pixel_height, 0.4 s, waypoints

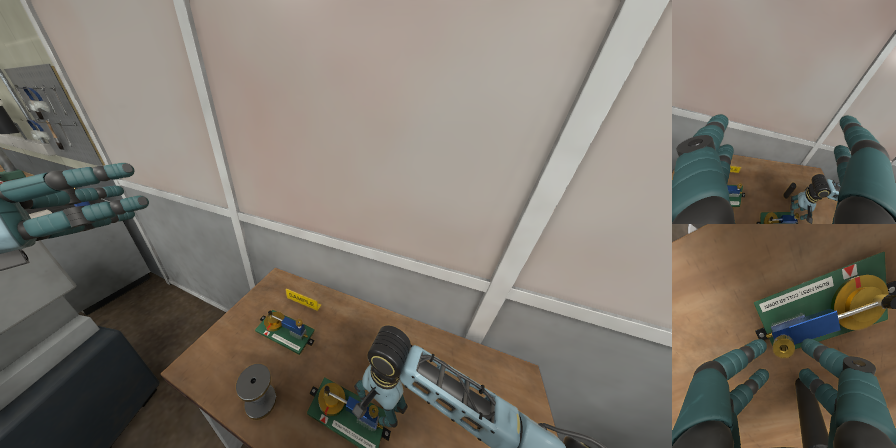R 103 649 249, 0 100 -1, -70 0 71, 35, tips 19 -26 131, 19 26 131, -19 25 131, -19 -25 131. L -279 116 269, 62 7 78, 73 -41 -55, 112, tips 19 66 131, 19 -66 131, -19 -66 131, -19 66 131. Base. Camera 736, 0 50 86, 100 0 0

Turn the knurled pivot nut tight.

R369400088500372501499t500499500i500501499m500500500r500501500 L120196620500500500500 B500500500
